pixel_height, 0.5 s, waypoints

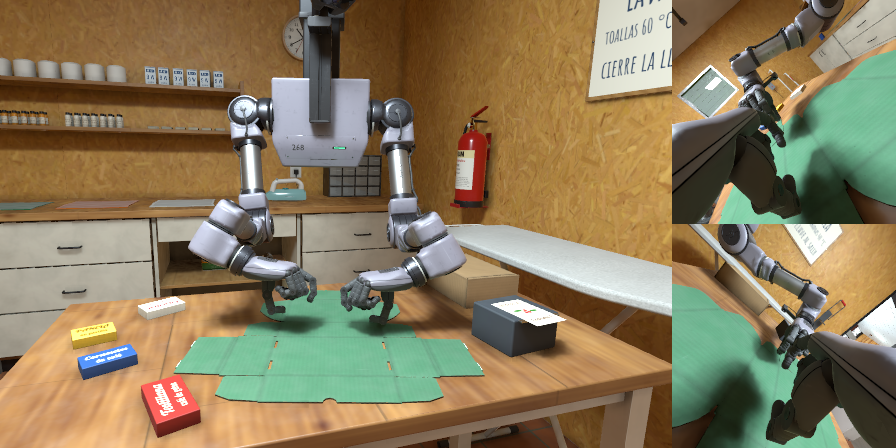R -78 326 819, 41 90 -12, 91 -41 7, 28, tips 16 18 109, 24 80 114, 5 43 75, -11 40 66, -27 38 60. L 54 346 822, -40 90 -13, 91 40 -4, 24, tips 16 -20 108, 23 -73 110, 5 -44 75, -11 -40 66, -27 -37 59. Base. Camera 380, 0 17 98, 100 -2 0

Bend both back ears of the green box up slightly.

R295323018500500500496t500502500i500496495m500500500r500501500l500500499 L358325016500500500499t500500500i501500500m500500500r500500500l500500500 B500500500
